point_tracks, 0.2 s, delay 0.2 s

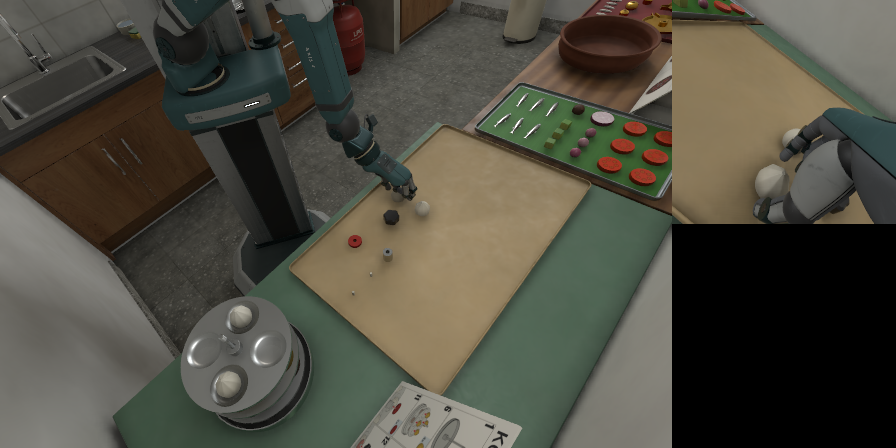R 162 -84 888, 25 47 85, 76 44 -47, 32, tips 15 14 124, 15 79 125, 6 43 74. Camera 705, -14 -60 -79
0: (392.9, 161.8, 0.787)
1: (389.4, 186.6, 0.901)
2: (406.5, 194.6, 0.876)
3: (0.015, 0.014, 0.124)
4: (0.015, 0.079, 0.125)
5: (0.006, 0.043, 0.074)

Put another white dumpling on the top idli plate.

0: (392.7, 162.1, 0.788)
1: (390.5, 187.5, 0.900)
2: (404.9, 194.2, 0.879)
3: (0.015, 0.020, 0.124)
4: (0.015, 0.074, 0.125)
